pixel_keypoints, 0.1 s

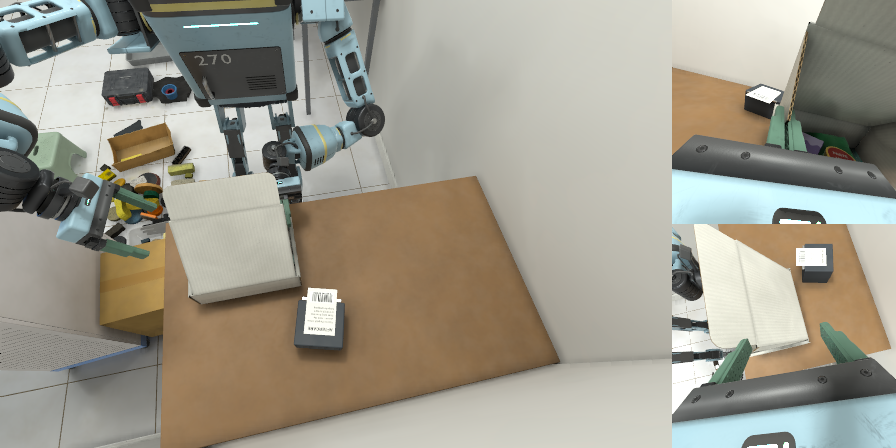R -369 9 618, 55 35 75, 16 85 -51, 96. L -131 -5 838, 22 89 -39, -97 17 -14, 2. Base. Camera 901, 4 -43 -90

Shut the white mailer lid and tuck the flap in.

R273466499341464502339540505 L443438501446496500453495499 B500500500
